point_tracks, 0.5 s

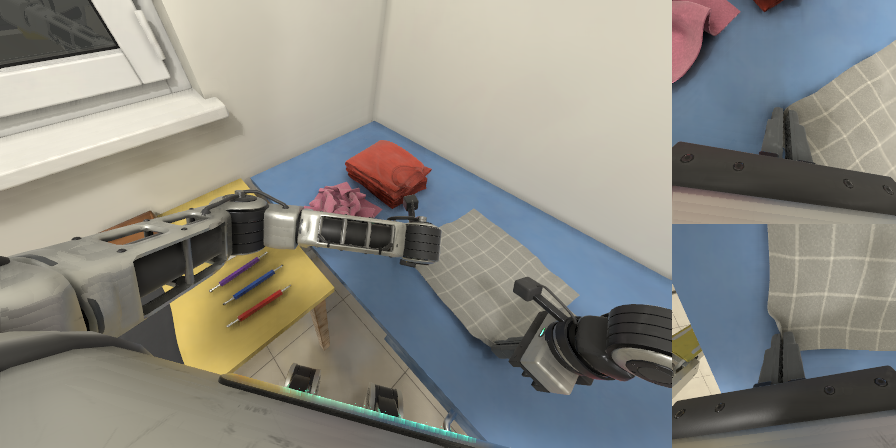R 301 227 406, -11 50 86, 77 -50 40, 2. L 177 55 567, 20 11 97, 96 19 -22, 5. Base. Head 12 52. Camera 1277, 0 -62 -79
0: (567.4, 346.1, 0.303)
1: (498.1, 352.7, 0.401)
2: (503.9, 343.9, 0.410)
10: (411.1, 243.5, 0.450)
11: (409.8, 245.8, 0.565)
12: (399.6, 243.7, 0.570)
base: (0.000, 0.000, 0.000)
head: (0.208, 0.907)

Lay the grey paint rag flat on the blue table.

0: (567.6, 346.2, 0.303)
1: (498.4, 352.3, 0.402)
2: (503.7, 344.3, 0.410)
10: (416.0, 240.9, 0.440)
11: (411.5, 243.3, 0.555)
12: (403.3, 241.5, 0.559)
